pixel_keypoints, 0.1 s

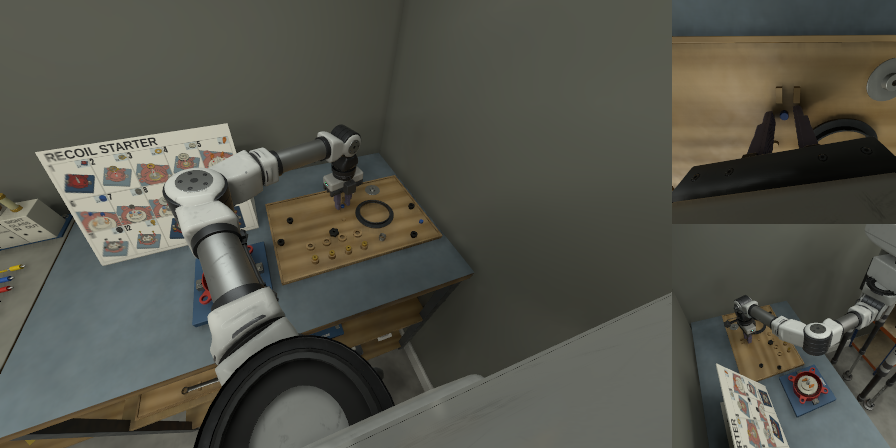R 21 -67 773, 0 64 77, 85 -40 33, 27. Base. Camera 572, 0 -65 -76

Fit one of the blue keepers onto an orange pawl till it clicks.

R507425503503471509508467497 B500500500
